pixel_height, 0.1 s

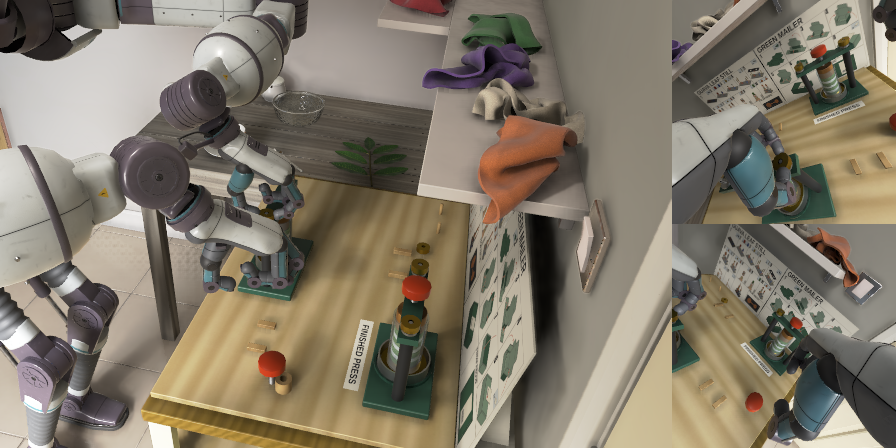R -89 610 673, 2 100 1, 99 -2 13, 29, tips 24 24 134, 25 92 135, 8 54 93. L -91 655 922, 2 100 1, -100 2 -5, 10, tips 24 -36 133, 27 -79 135, 9 -55 89. Base. Camera 841, 3 58 81, 100 -6 0

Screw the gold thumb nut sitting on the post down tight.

R252289231t500500500i500500500m500500500 L266216186500504500490t502484493i503517492m500500496 B500500500
